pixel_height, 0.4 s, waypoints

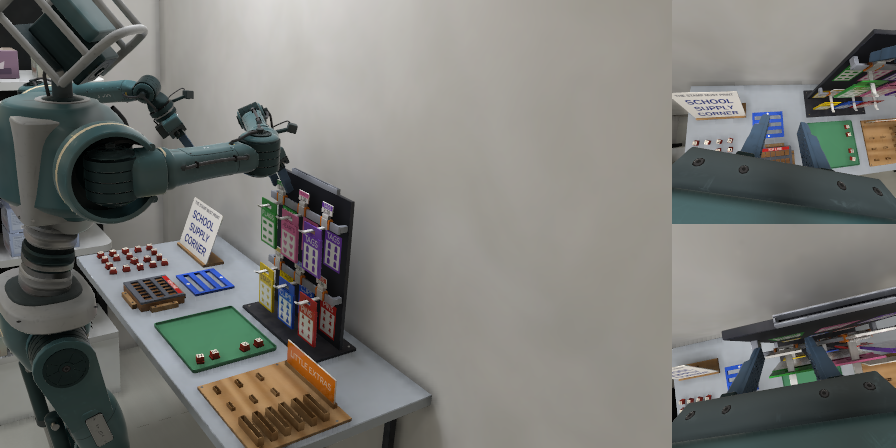R -109 493 1669, 37 89 27, 58 1 -82, 57. L -370 451 1793, 54 82 19, 34 0 -94, 40. Base. Camera 866, 2 34 94, 100 -7 0

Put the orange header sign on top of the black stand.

R277180386 L192150416 B500500500
